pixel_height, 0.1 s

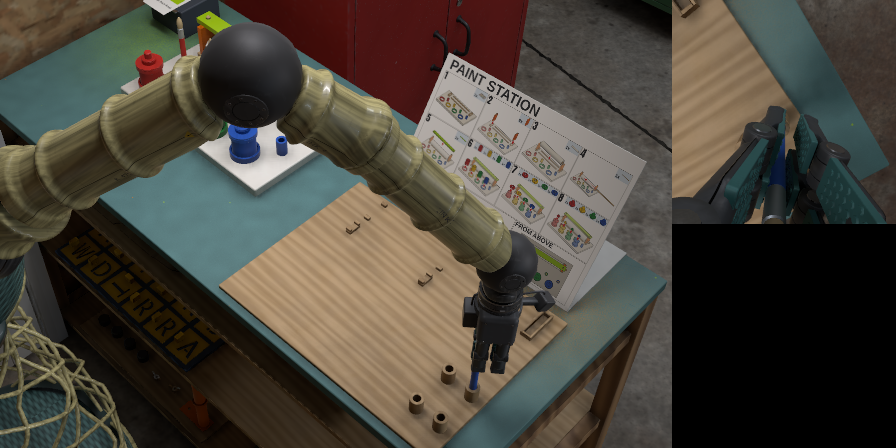R 236 1286 905, 0 100 0, -9 0 -100, 11. Base. Camera 1407, 0 73 68, 100 0 0

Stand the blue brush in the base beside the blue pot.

R483337152500500500489 B500500500
